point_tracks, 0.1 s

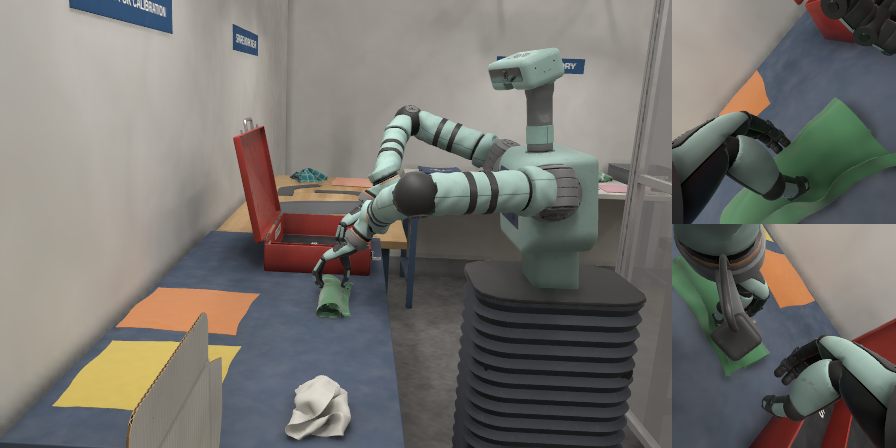R 46 62 1627, 4 97 24, -98 9 -20, 24, tips 13 21 104, 18 58 105, 3 58 105. L -7 148 1524, -4 97 22, 100 3 2, 41, tips 13 -15 104, 18 -68 105, 3 -70 105. Base. Camera 528, 4 -97 -23
0: (350.5, 202.2, 1.598)
1: (360.0, 245.2, 1.631)
2: (344.1, 246.8, 1.622)
3: (0.013, 0.021, 0.104)
4: (0.018, 0.058, 0.105)
5: (0.003, 0.058, 0.105)
10: (334.1, 235.7, 1.497)
11: (344.5, 282.4, 1.525)
12: (320.2, 281.6, 1.524)
13: (0.013, -0.015, 0.104)
14: (0.018, -0.068, 0.105)
15: (0.003, -0.070, 0.105)
base: (0.000, 0.000, 0.000)

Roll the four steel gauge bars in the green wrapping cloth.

0: (350.4, 202.3, 1.598)
1: (360.0, 245.3, 1.631)
2: (343.9, 246.9, 1.622)
4: (0.018, 0.057, 0.105)
5: (0.004, 0.057, 0.105)
10: (334.1, 240.7, 1.496)
11: (346.1, 287.3, 1.524)
12: (318.7, 286.5, 1.522)
13: (0.013, -0.008, 0.104)
14: (0.018, -0.071, 0.105)
15: (0.003, -0.072, 0.105)
